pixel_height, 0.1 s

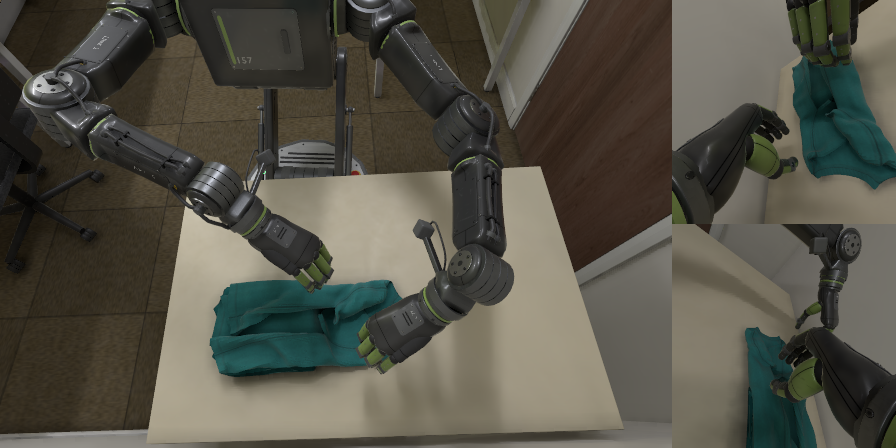R -77 647 228, 11 98 -17, 90 -17 -39, 34, tips 15 22 125, 21 71 125, 4 72 125, -12 72 122, -28 74 109. L 54 665 105, -6 99 -11, 91 10 40, 38, tips 15 -20 125, 21 -74 125, 4 -74 126, -13 -73 122, -28 -76 109. Base. Camera 780, -4 90 44, 100 4 0

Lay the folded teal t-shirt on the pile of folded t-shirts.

R325265129499493502499t500500500i500500500m500500500r500500500l500501500 L385338112499506500501t500500500i500500500m500501500r500500500l500500500 B500500500
